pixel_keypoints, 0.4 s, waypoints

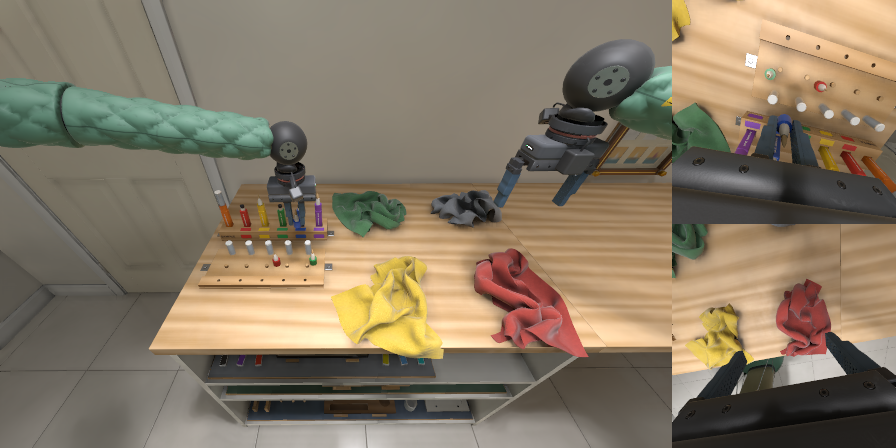R 383 -48 483, 0 77 64, 100 -2 2, 110. L -105 -11 655, 0 77 64, -100 3 -3, 20. Base. Camera 532, 0 -77 -64

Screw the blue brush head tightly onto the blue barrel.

R728372500 L455388514457453508463450518 B500500500
